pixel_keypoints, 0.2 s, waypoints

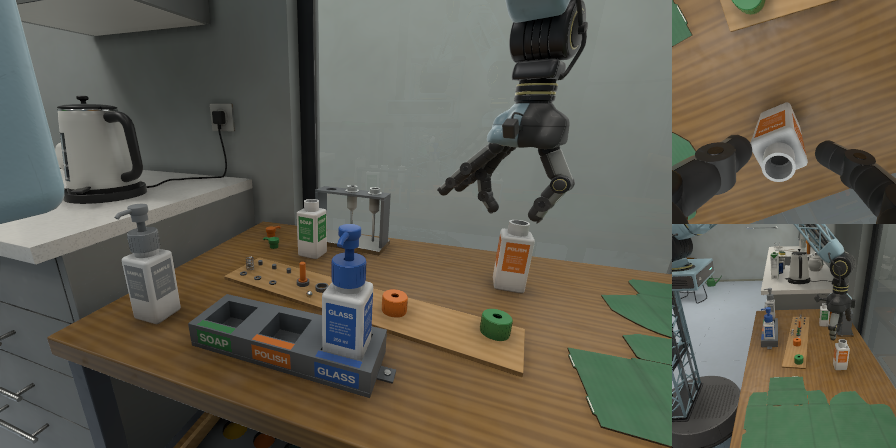R 324 -34 606, -1 95 32, -68 -24 69, 51, tips 0 -38 175, 30 125 157, 0 36 178, -30 124 158. Base. Camera 339, 0 -95 -32

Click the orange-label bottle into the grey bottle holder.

R697374534707478530664465537t500500500i500501499m500500500r500501499 B500500500
